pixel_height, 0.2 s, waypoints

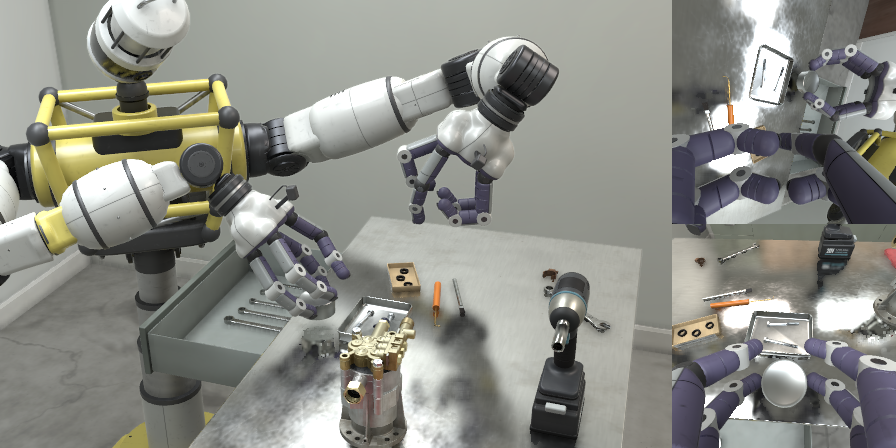R -46 815 1491, 68 71 -20, -28 0 -96, 61, tips 29 -43 235, 29 43 235, -29 47 235, -29 -48 236. L 150 690 1555, -56 83 6, -82 -56 9, 0, tips 0 0 235, 29 -18 173, -29 -18 173, -29 18 173. Camera 1045, -1 41 91, 100 3 0

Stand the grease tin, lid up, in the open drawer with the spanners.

R315282233500500500501t500500500i500500500m500485496r500516496 L420213355t500500500i500500500m500500500r500500500
